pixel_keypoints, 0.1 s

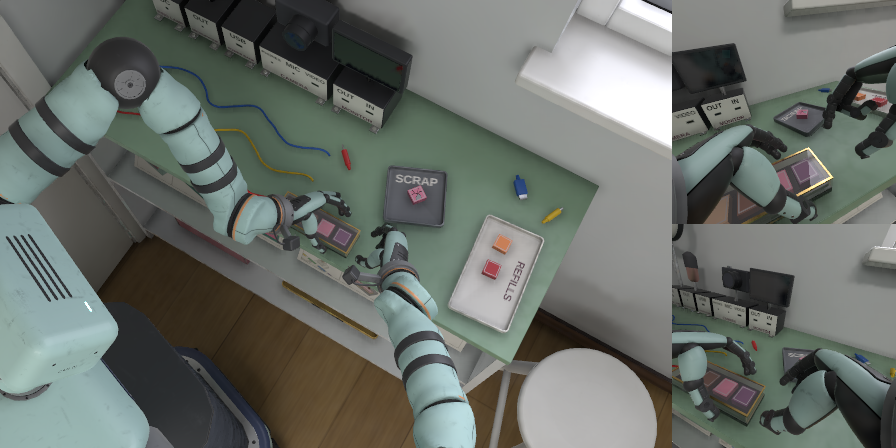R 55 38 1190, -49 2 87, 52 -80 31, 24, tips 12 14 105, 13 65 105, 5 37 62. L -5 10 1236, 49 56 67, -50 81 -31, 66, tips 13 0 105, 18 -79 106, 3 -78 105. Camera 1989, 0 -36 -93

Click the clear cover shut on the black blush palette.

R566548479516568479534524483t500489500i500510500m500500500 L449438478473533478499468480t500502500i500498500m500498500
